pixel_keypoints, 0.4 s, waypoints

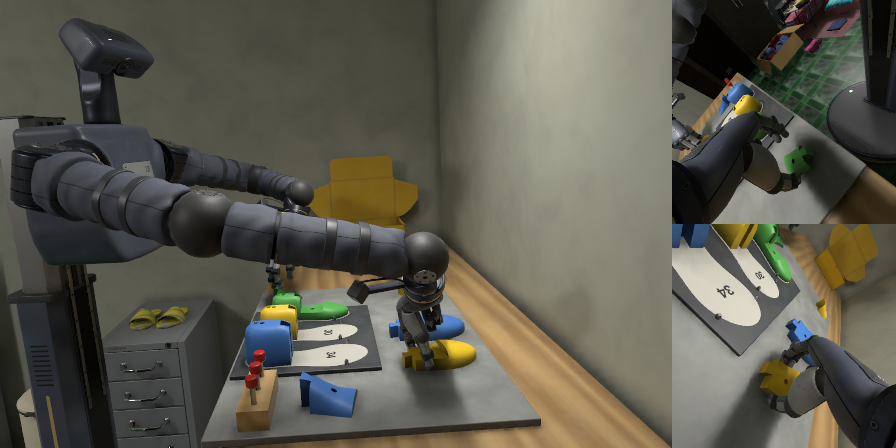R 147 219 838, 27 94 19, -14 -16 98, 48, tips 15 14 125, 23 76 125, 6 78 125, -10 40 60, -21 40 54. L -128 133 1201, 6 98 17, 32 -18 93, 57, tips 15 -11 125, 24 -83 126, 6 -83 126, -10 -40 66, -22 -39 59. Camera 402, -6 -98 -17

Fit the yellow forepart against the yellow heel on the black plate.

R556551504577656513569640496t503536490i498481496m500481495r500501497l500501498 L443505500453570502439583496t500500500i500500500m500500500r500500500l500500500
